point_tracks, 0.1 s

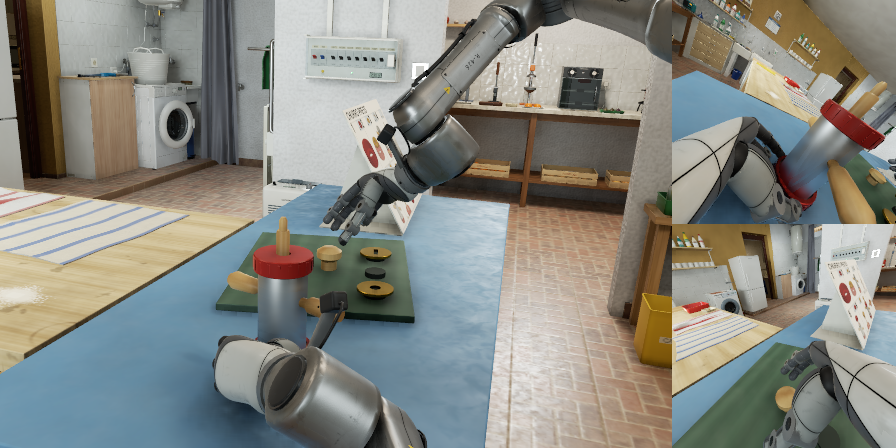R 4 5 1009, -66 75 8, -15 -24 96, 84, tips 10 1 134, 26 101 136, 7 101 135, -11 44 71. L -75 157 731, 21 14 97, 97 6 -22, 41, tips 12 -11 134, 16 -89 136, 7 -48 67, -11 -47 60. Base. Camera 381, 4 -96 -27
0: (384.4, 172.8, 0.999)
1: (342.2, 234.1, 0.959)
2: (332.8, 219.1, 1.059)
3: (0.010, 0.001, 0.134)
4: (0.026, 0.101, 0.136)
5: (0.007, 0.101, 0.135)
6: (-0.011, 0.044, 0.071)
10: (238.2, 359.4, 0.615)
11: (298.0, 354.0, 0.724)
12: (250.4, 348.5, 0.738)
13: (0.012, -0.011, 0.134)
14: (0.016, -0.089, 0.136)
15: (0.007, -0.048, 0.067)
16: (-0.011, -0.047, 0.060)
base: (0.000, 0.000, 0.000)

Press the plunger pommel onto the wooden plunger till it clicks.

0: (390.3, 176.5, 1.025)
1: (349.8, 235.0, 0.980)
2: (336.3, 220.2, 1.079)
3: (0.011, 0.001, 0.134)
6: (-0.011, 0.044, 0.070)
10: (238.2, 359.4, 0.615)
11: (292.4, 353.1, 0.726)
12: (256.1, 348.9, 0.737)
13: (0.013, -0.032, 0.132)
14: (0.018, -0.068, 0.133)
15: (0.007, -0.048, 0.068)
16: (-0.011, -0.046, 0.060)
